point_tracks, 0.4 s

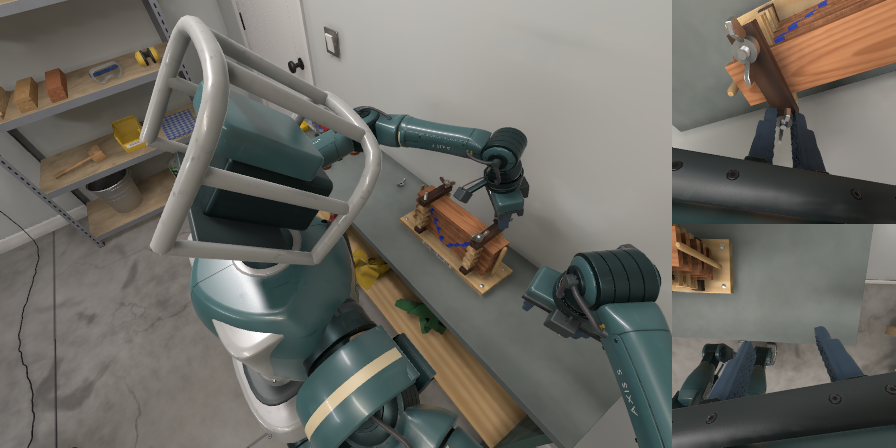R 359 155 516, 28 46 84, 73 46 -50, 64. L 381 -10 716, 36 61 71, 3 -77 64, 17. Base. Camera 750, -11 -64 -76
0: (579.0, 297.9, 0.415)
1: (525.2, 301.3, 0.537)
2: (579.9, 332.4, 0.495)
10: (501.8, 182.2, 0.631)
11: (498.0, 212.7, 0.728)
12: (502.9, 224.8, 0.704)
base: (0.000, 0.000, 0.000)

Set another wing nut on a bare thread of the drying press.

0: (579.1, 297.9, 0.415)
1: (525.3, 301.2, 0.537)
2: (580.0, 332.3, 0.495)
10: (502.0, 183.0, 0.632)
11: (497.4, 211.2, 0.734)
12: (504.0, 227.6, 0.702)
